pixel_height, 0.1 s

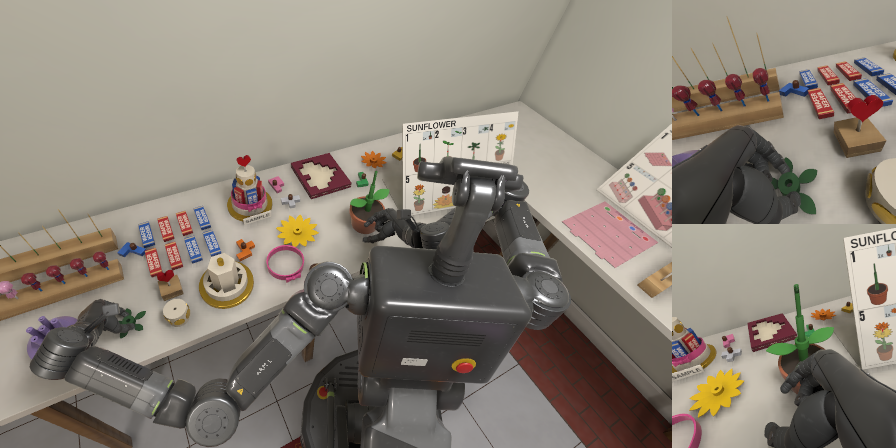R 153 767 624, -70 71 8, 12 0 99, 24, tips 15 20 124, 15 74 125, 7 43 74, -10 40 66, -22 39 59. L -441 868 385, 32 91 28, 64 1 -77, 12, tips 15 -28 124, 15 -65 126, 6 -44 70, -10 -40 62, -21 -39 56. Base. Camera 886, 7 76 64, 100 -8 0

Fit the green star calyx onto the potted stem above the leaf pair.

R367230119t499501500i500499500m500500499r500500499l500500500 L126319018500500500488t501495499i501505499m500500498r500499498l500500499 B500500500
